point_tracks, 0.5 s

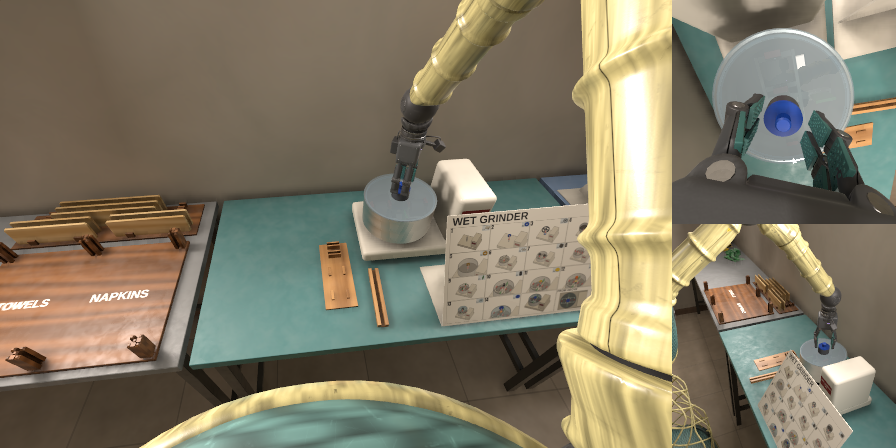R 194 -121 872, -1 69 72, -39 67 -64, 60. Base. Camera 1616, 0 -69 -72
0: (409.9, 144.6, 0.785)
1: (405.4, 173.3, 0.897)
2: (398.6, 189.3, 0.847)
base: (0.000, 0.000, 0.000)

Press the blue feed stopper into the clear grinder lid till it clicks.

0: (415.1, 123.7, 0.735)
1: (409.7, 156.9, 0.847)
2: (402.7, 172.9, 0.796)
